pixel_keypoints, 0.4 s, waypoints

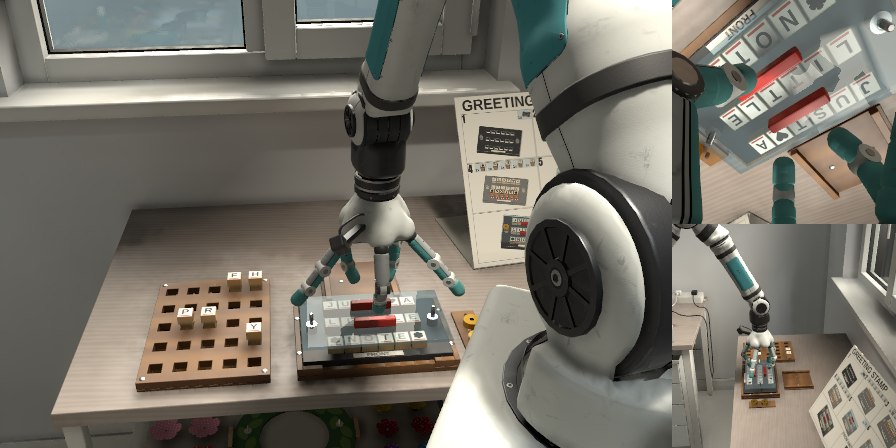R 55 89 918, 1 88 48, -9 -48 87, 67, tips 0 -41 146, 110 -36 132, 24 34 147, -25 34 147, -111 -36 131. Base. Camera 1350, -1 -88 -48

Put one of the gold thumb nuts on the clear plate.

R539481500542619498532565502t500496501i501500499m502503501r498503501l500500500 B500500500
